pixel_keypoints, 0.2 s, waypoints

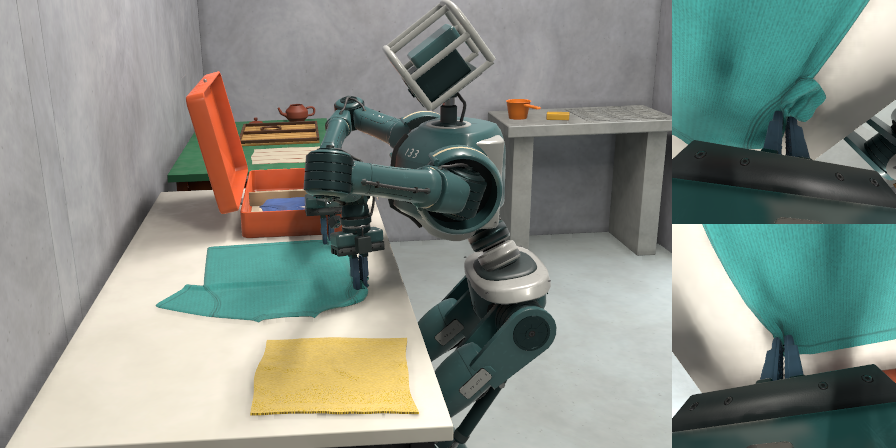R -22 40 2080, 3 95 31, -99 6 -11, 4. L 55 133 1774, 8 98 17, 93 -13 34, 7. Base. Camera 688, -3 -95 -31

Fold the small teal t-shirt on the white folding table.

R486454499496517499484519499 L515504496529580498515583497 B500500500
